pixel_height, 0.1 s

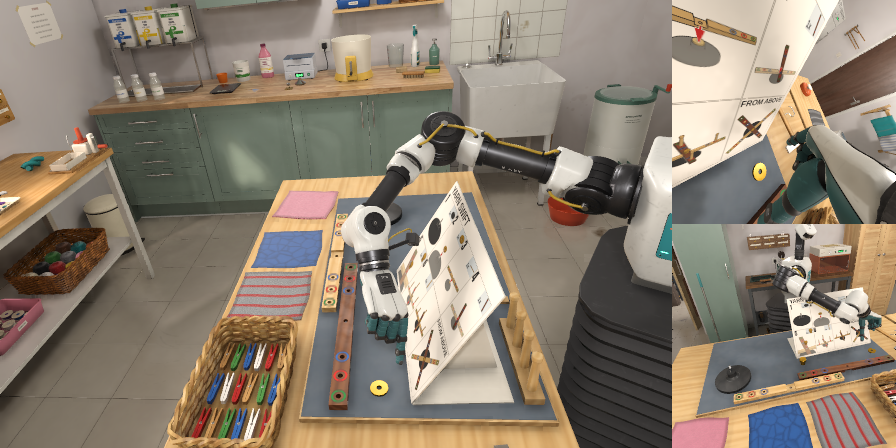R 29 650 632, -24 96 -12, 43 -1 -90, 72, tips 15 -12 123, 15 105 124, 6 44 75, -10 40 66, -22 39 60. Base. Camera 770, -5 51 86, 100 10 0

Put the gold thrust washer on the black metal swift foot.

R381343110502503496484t500512501i500489501m500499501r500500500l500500500 B500500500
